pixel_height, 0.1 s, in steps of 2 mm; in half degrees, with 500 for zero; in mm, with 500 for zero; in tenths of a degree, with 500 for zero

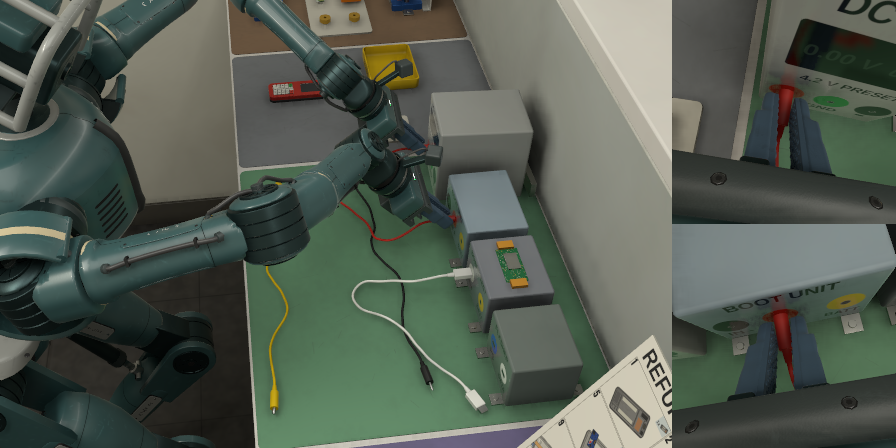R 169 998 1010, 67 74 9, 12 0 -99, 13. L 140 997 1196, 67 74 4, 7 -1 -100, 11. Base. Camera 1849, -1 71 71, 100 1 0

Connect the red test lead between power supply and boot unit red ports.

R441216426499501500508 L415144426500500500510 B500500500
